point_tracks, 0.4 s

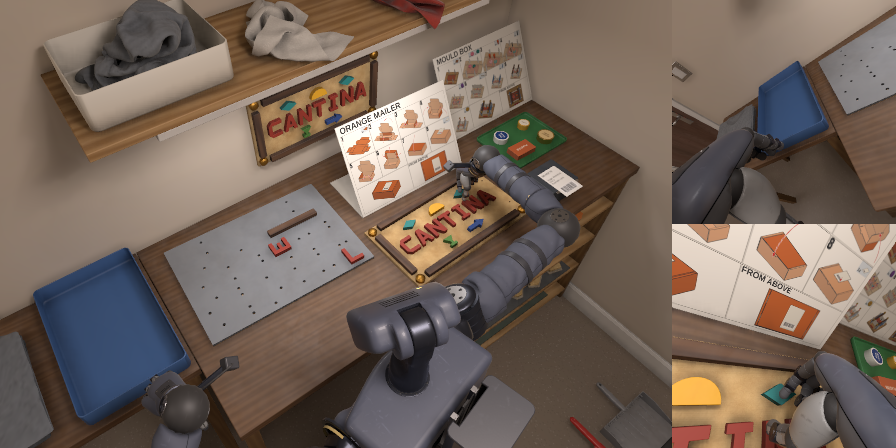R 403 -100 1643, 5 76 64, -13 -63 76, 16, tips 15 24 124, 15 67 125, 7 43 74, -10 41 66, -22 39 60. L -298 355 1013, 3 64 76, 74 50 -45, 96, tips 15 12 123, 21 -106 124, 4 -106 125, -13 -107 122, -28 -104 102. Base. Camera 1246, -3 -64 -76
0: (465.5, 160.1, 1.566)
1: (462.9, 195.1, 1.630)
2: (459.4, 188.5, 1.657)
3: (0.015, 0.024, 0.124)
4: (0.015, 0.067, 0.125)
5: (0.007, 0.043, 0.074)
6: (-0.010, 0.041, 0.066)
7: (-0.022, 0.039, 0.060)
10: (166.5, 378.2, 0.921)
11: (202.1, 423.3, 0.987)
12: (166.2, 384.5, 1.039)
13: (0.015, 0.012, 0.123)
14: (0.021, -0.106, 0.124)
15: (0.004, -0.106, 0.125)
16: (-0.013, -0.107, 0.122)
17: (-0.028, -0.104, 0.102)
base: (0.000, 0.000, 0.000)

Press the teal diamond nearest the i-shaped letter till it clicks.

0: (463.0, 155.1, 1.543)
1: (461.3, 191.2, 1.605)
2: (457.2, 184.3, 1.634)
4: (0.015, 0.071, 0.126)
7: (-0.021, 0.039, 0.060)
10: (167.2, 376.6, 0.922)
11: (202.6, 421.9, 0.988)
12: (166.8, 383.2, 1.040)
